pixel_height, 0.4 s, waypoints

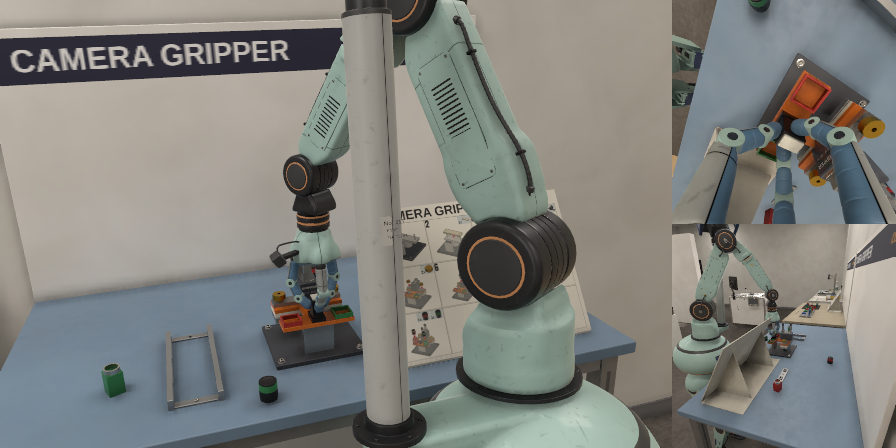R -54 460 977, 0 100 0, -29 0 96, 14, tips 0 -11 145, 15 9 146, -14 8 146. Base. Camera 574, -1 30 95, 100 4 0

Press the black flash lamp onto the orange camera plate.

R316305106500500500510t500525483i464481470m536482469 B500500500
